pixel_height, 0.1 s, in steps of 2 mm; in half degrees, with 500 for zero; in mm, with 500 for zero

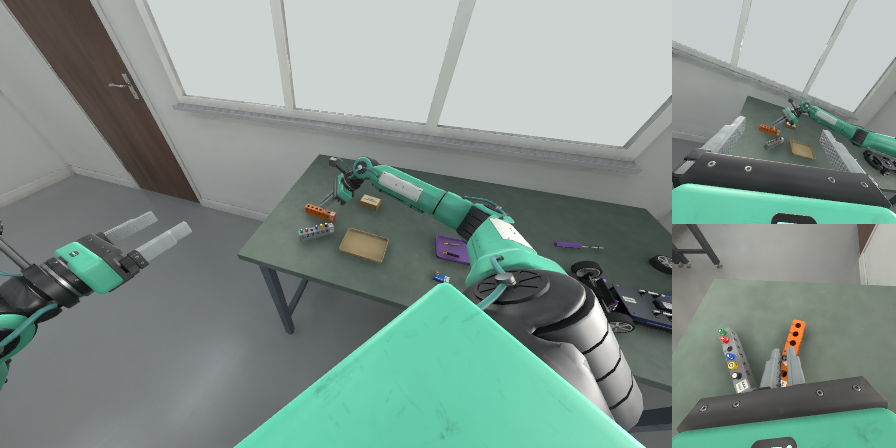R -43 534 652, -69 72 2, 1 -1 100, 9. L -301 275 278, 49 7 87, 86 -22 -46, 110. Camera 1404, 0 70 71, 100 0 0

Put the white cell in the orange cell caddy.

R323204433500500500491 L162224565500500500500
